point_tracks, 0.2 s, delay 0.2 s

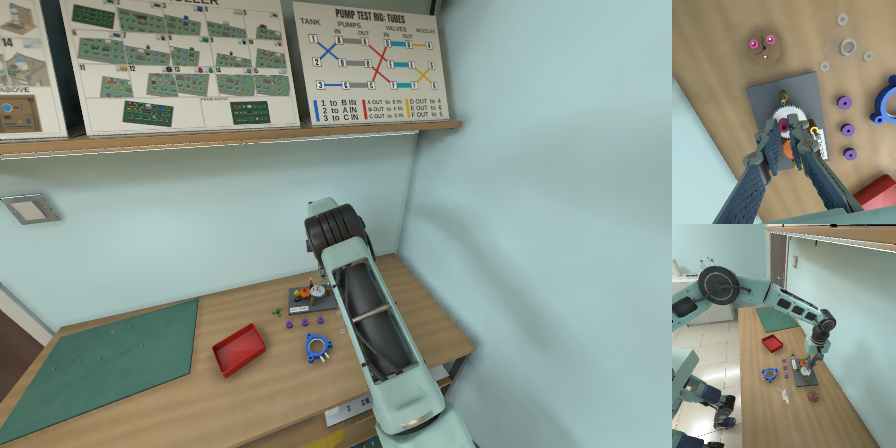R -54 198 876, 1 85 52, 20 51 -84, 13. Base. Camera 1535, 0 -85 -52
0: (320.0, 249.2, 0.814)
1: (320.6, 270.7, 0.890)
2: (321.9, 276.5, 0.862)
base: (0.000, 0.000, 0.000)

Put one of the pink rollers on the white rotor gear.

0: (310.4, 256.1, 0.816)
1: (311.7, 278.1, 0.887)
2: (312.4, 281.8, 0.870)
